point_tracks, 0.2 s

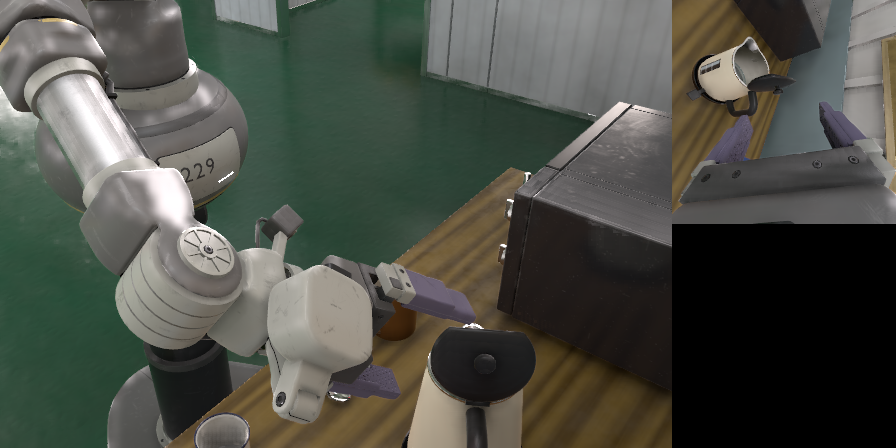R 72 105 573, 80 29 53, 55 -71 -45, 94. Camera 723, -2 -83 -56
0: (303.6, 315.3, 0.509)
1: (379.7, 384.3, 0.598)
2: (459.8, 301.7, 0.547)

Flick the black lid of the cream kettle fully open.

0: (273.5, 297.9, 0.489)
1: (356.7, 371.5, 0.578)
2: (437.6, 284.6, 0.528)
